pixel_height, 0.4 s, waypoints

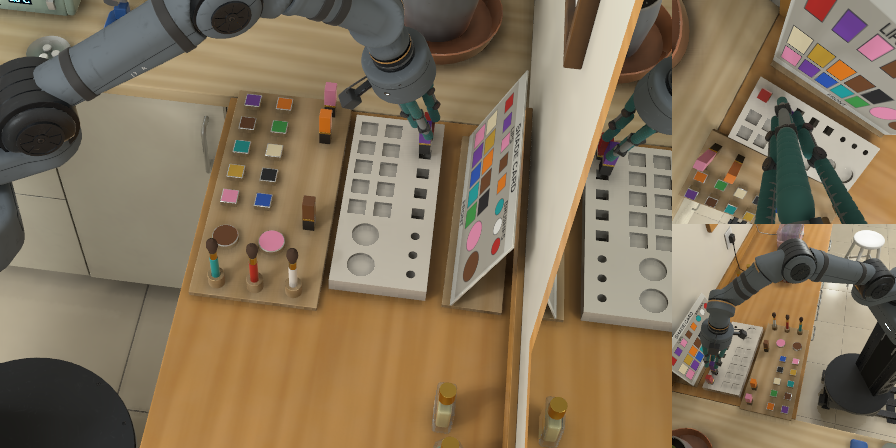R 158 1366 1165, 31 94 15, 88 -22 -41, 23. Base. Camera 1477, 1 82 58, 100 -1 0

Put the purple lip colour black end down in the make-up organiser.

R426123108500500499493 B500500500
